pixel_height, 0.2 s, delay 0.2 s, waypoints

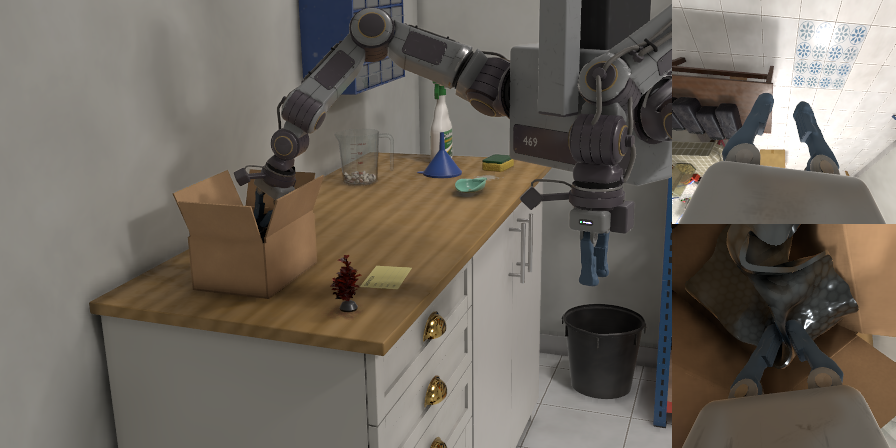R -172 477 1708, -38 91 18, -70 -41 59, 5. L 325 398 1092, 1 100 1, 58 -1 81, 24. Base. Camera 592, -1 28 96, 100 5 0

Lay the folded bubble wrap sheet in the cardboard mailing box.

R267240064499493493495 L593270194
